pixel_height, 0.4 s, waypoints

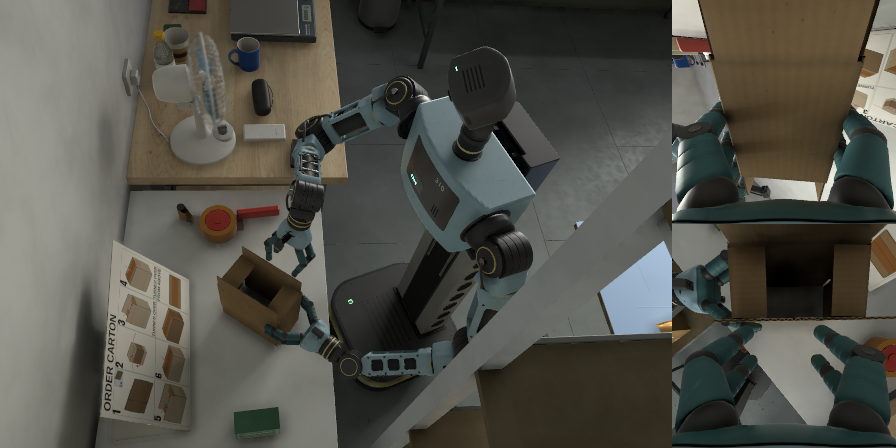R 3 1262 644, -19 94 -29, -85 0 53, 62, tips 18 -39 131, 19 39 131, -19 40 131, -19 -40 131. L 6 1371 544, -80 0 59, -59 0 -80, 107, tips 19 61 132, 19 -62 131, -19 -63 132, -19 62 132. Base. Camera 1489, 9 85 51, 99 -10 0

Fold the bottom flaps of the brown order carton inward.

R274275215500500500499t500500500i500500500m500500500r500500500 L283312117500500500485t500488503i500519504m500521505r500486503 B500500500
